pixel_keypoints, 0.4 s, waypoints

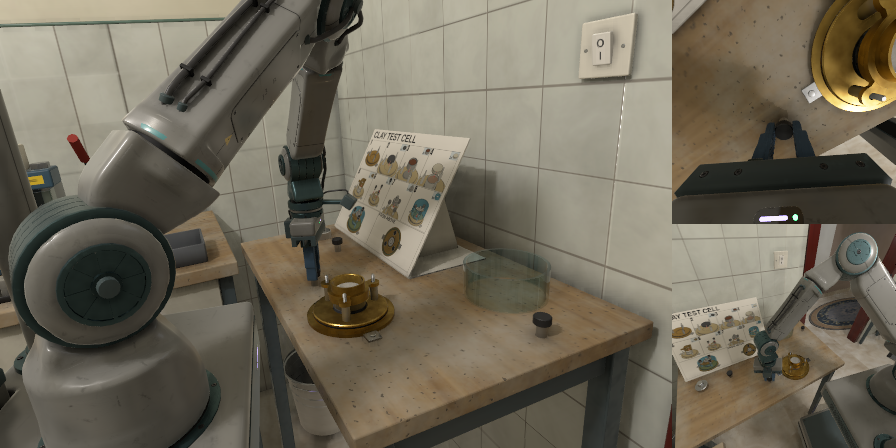R -46 96 860, 9 95 29, -13 30 -95, 24. Base. Camera 372, -9 -95 -30

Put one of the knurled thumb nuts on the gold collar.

R469475489478555485474565494 B500500500
